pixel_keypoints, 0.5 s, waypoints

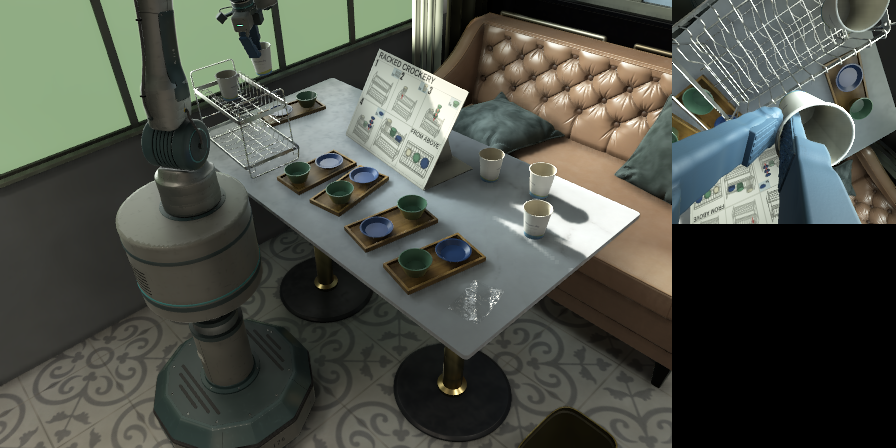R -237 -507 1706, 14 69 71, 19 -73 66, 4. Base. Camera 1717, -7 -78 -62

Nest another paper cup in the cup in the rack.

R370184541379242538383234541 B500500500
